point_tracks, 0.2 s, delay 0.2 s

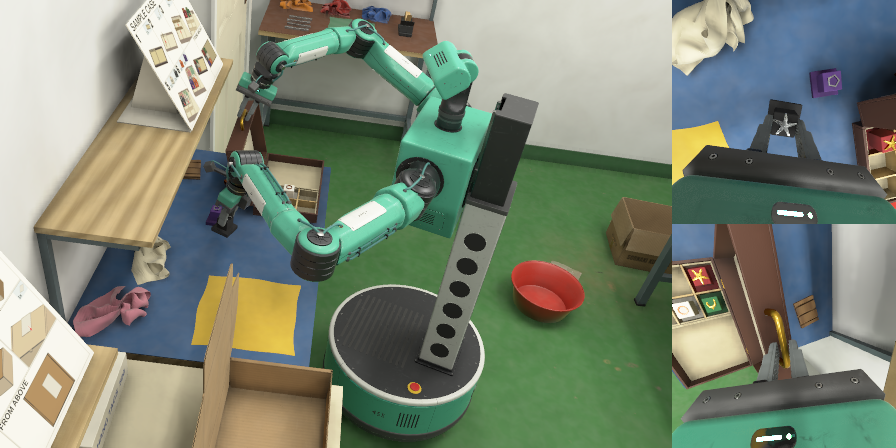R -280 -335 1983, -47 69 56, -88 -40 -24, 16. L -307 -18 1819, -36 66 66, 43 -51 74, 33. Base. Camera 2007, 13 -78 -61
0: (259.1, 81.7, 1.916)
1: (248.7, 116.0, 1.987)
2: (237.9, 110.9, 1.979)
10: (236.6, 186.8, 1.740)
11: (230.7, 211.9, 1.839)
12: (220.2, 221.4, 1.799)
base: (0.000, 0.000, 0.000)

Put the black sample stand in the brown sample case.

10: (253.3, 185.2, 1.743)
11: (249.8, 211.8, 1.841)
12: (238.4, 217.7, 1.813)
